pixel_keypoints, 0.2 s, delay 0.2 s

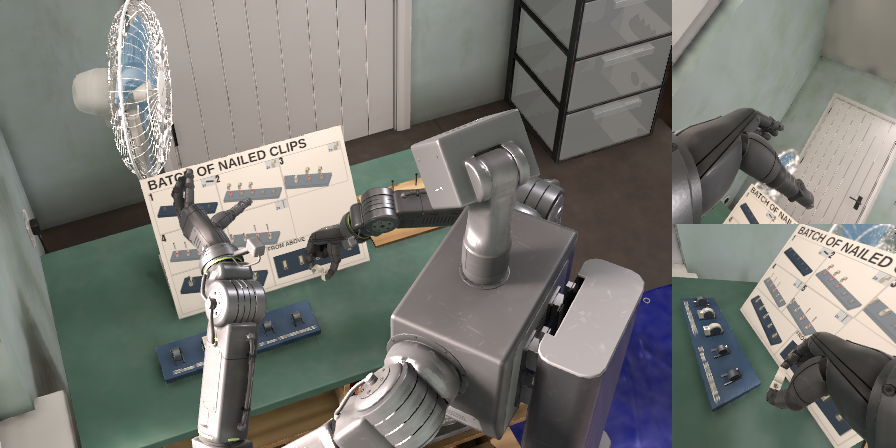R -32 91 1924, -17 86 48, -80 -40 44, 19, tips 12 17 105, 12 60 105, 6 38 52, -8 36 47, -18 35 43. L -183 -53 1482, 25 -67 70, 91 42 7, 81, tips 13 10 103, 18 -89 104, 3 -89 105, -11 -90 102, -24 -88 86. Base. Camera 1550, -4 -69 -72

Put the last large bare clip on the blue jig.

R443524480435603484427593482t501511498i501489498m500500500r500499501l500500500 L353528500411468500351427500 B500500500
